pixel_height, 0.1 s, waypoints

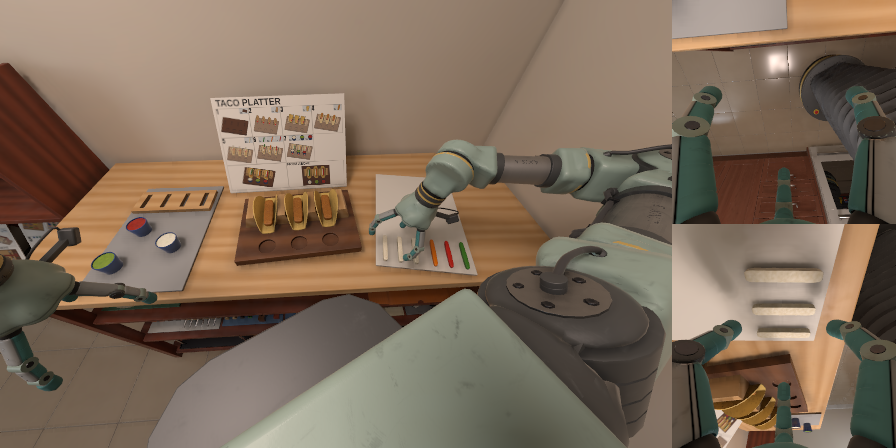R 157 482 355, -26 96 3, -57 -13 -81, 106, tips 0 -61 147, 53 30 147, -53 30 147. L -400 385 111, 0 100 0, 88 0 48, 142, tips 0 82 147, 71 -41 147, -71 -41 147. Base. Head -29 50. Camera 554, 0 77 64, 100 0 0

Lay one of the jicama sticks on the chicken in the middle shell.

R393238058500500500501t500500500i500500500m501500500 L090320168 B500499500 E503500
